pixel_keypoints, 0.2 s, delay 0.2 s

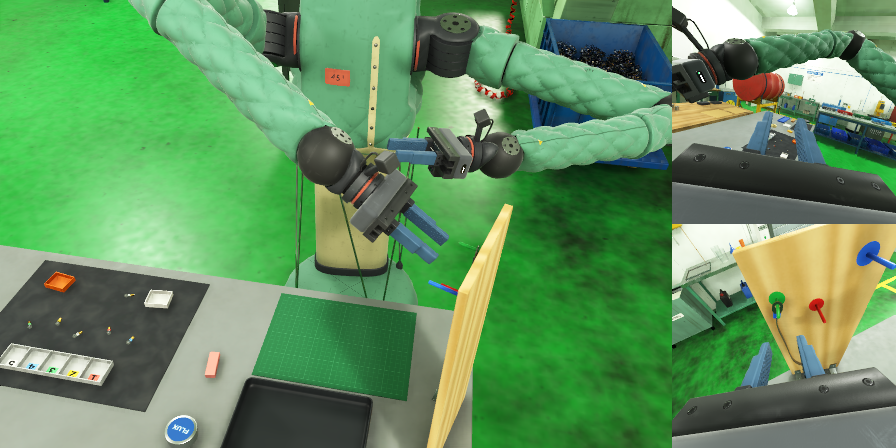R 146 32 849, 77 64 -1, -48 57 -67, 36. L 111 -132 1022, -95 -1 -30, -23 -60 76, 32. Camera 925, 0 -77 -64

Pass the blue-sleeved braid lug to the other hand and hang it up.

R510431509578491509563523510 L620393500556378500565400500
